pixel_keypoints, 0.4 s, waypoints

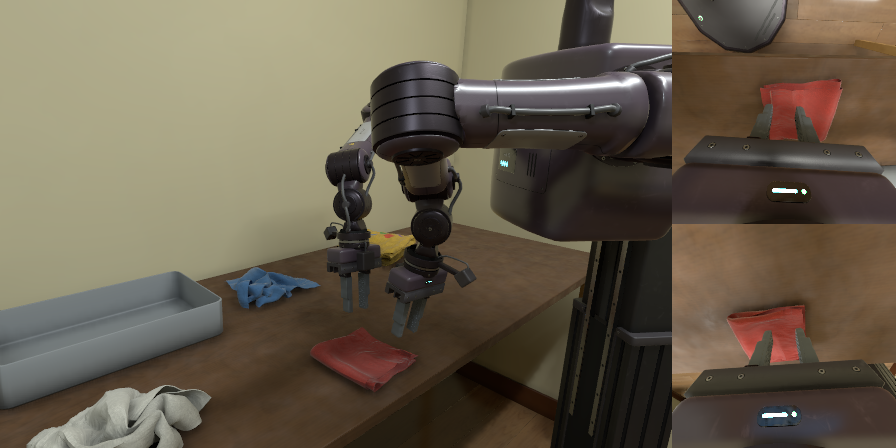R 41 167 912, 3 100 7, 78 -7 63, 33. L 130 193 822, -17 93 31, -77 7 -64, 32. Base. Camera 1271, 2 -97 -25

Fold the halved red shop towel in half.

R510527492505616497525607495 L581563476557654484579642486 B500500500
